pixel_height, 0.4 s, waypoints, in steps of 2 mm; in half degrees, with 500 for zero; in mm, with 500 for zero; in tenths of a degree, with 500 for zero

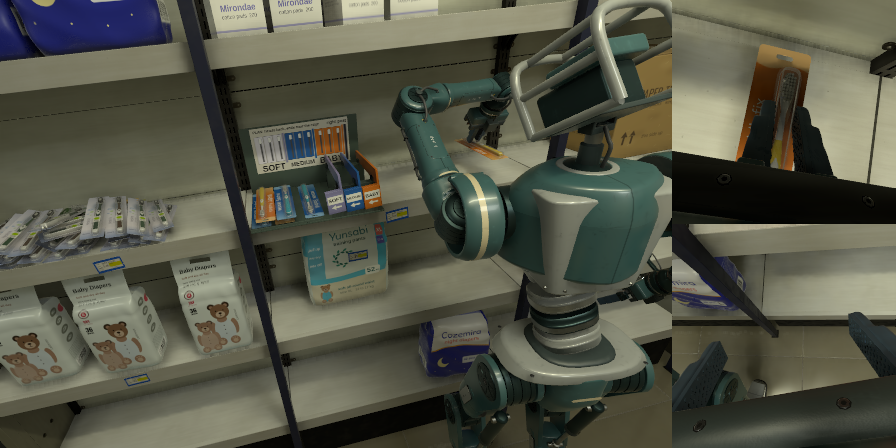R 799 803 860, -26 77 59, 92 0 40, 110. L 419 353 1146, -11 82 56, 98 0 19, 17. Base. Camera 1595, -5 48 88, 100 9 0

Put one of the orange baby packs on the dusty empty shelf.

R615293396500500500500 L496139609501500500497 B500500500
